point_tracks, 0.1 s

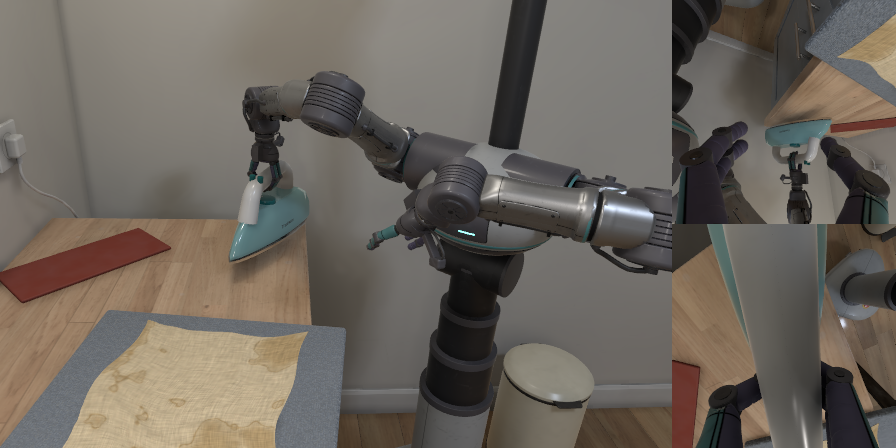R -143 -73 1096, -5 90 42, 94 18 -28, 0, tips 0 -2 89, 8 2 91, -8 3 91. L 82 27 790, -36 39 85, -90 9 -43, 54, tips 0 33 96, 8 -32 97, -8 -32 97. Camera 1386, 5 -90 -42
0: (263.7, 128.5, 1.045)
1: (259.5, 186.0, 1.099)
2: (268.5, 187.7, 1.093)
3: (0.000, -0.002, 0.089)
4: (0.008, 0.002, 0.091)
5: (-0.008, 0.003, 0.091)
10: (434.4, 207.4, 0.689)
11: (369.5, 244.4, 0.775)
12: (413.1, 239.3, 0.806)
13: (0.000, 0.033, 0.096)
14: (0.008, -0.032, 0.097)
15: (-0.008, -0.032, 0.097)

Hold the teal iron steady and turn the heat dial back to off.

0: (265.9, 123.9, 1.018)
1: (261.8, 183.0, 1.072)
2: (270.7, 185.0, 1.065)
3: (0.000, 0.016, 0.077)
4: (0.008, -0.016, 0.081)
5: (-0.008, -0.017, 0.080)
10: (429.7, 209.1, 0.696)
11: (364.9, 244.9, 0.781)
12: (407.9, 238.6, 0.814)
13: (0.000, 0.034, 0.096)
14: (0.008, -0.033, 0.097)
15: (-0.008, -0.033, 0.097)
